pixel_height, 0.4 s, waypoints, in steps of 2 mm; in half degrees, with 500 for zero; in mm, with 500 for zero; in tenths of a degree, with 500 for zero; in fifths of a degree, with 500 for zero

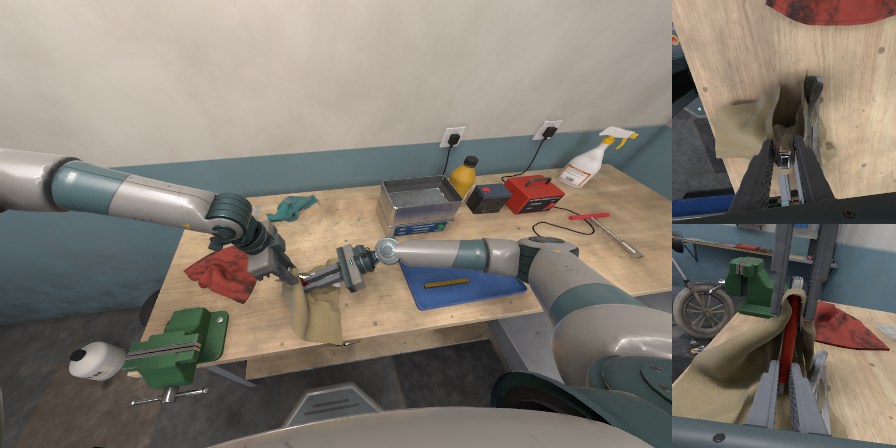R -84 622 311, -90 40 -18, -20 0 98, 14. L -119 549 303, 31 95 6, -19 1 98, 27. Base. Head -8 48. Camera 1577, 0 75 67, 100 0 0

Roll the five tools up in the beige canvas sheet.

R307284478500500501494 L292275511500500500499 B500500500
